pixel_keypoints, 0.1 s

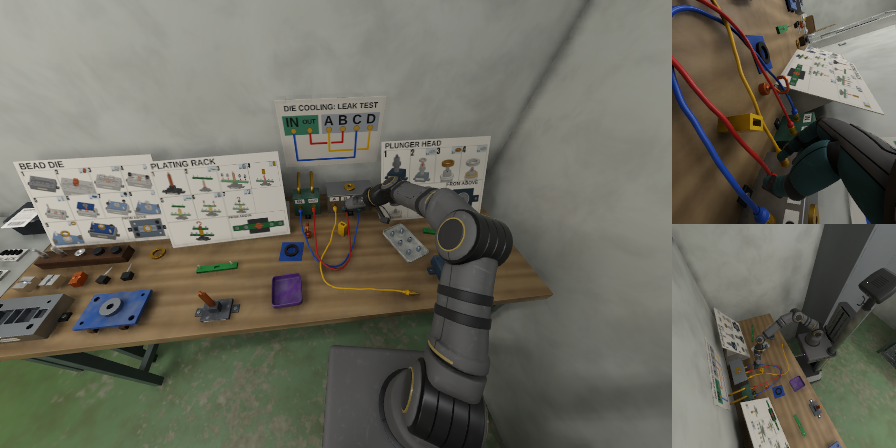R 57 -49 829, -4 24 97, -100 -7 -2, 13, tips 12 21 105, 13 57 105, 6 37 62. Base. Head 3 47. Camera 660, 0 -68 -74

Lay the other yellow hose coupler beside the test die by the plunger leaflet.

R520470473524488473515485479t500499500i500501500m500500500 B500500500
